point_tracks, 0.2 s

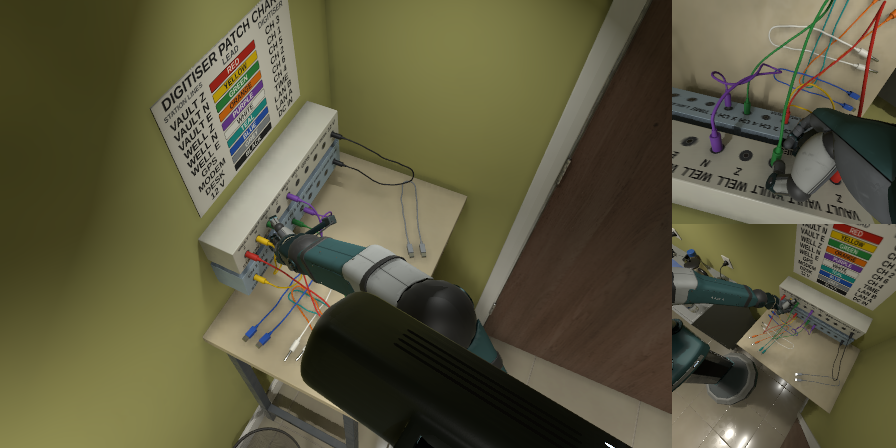R -146 9 1119, -53 -59 61, 1 71 70, 12, tips 18 28 107, 18 66 107, 6 44 74. Base. Camera 2004, -4 -57 -82
0: (296.2, 260.7, 1.046)
1: (270.0, 222.1, 1.107)
2: (271.5, 232.0, 1.130)
3: (0.018, 0.028, 0.107)
4: (0.018, 0.066, 0.107)
5: (0.006, 0.044, 0.074)
base: (0.000, 0.000, 0.000)

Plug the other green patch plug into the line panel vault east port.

0: (303.9, 267.8, 1.031)
1: (277.0, 228.2, 1.092)
2: (278.3, 238.3, 1.115)
3: (0.018, 0.027, 0.107)
4: (0.017, 0.067, 0.107)
5: (0.006, 0.044, 0.078)
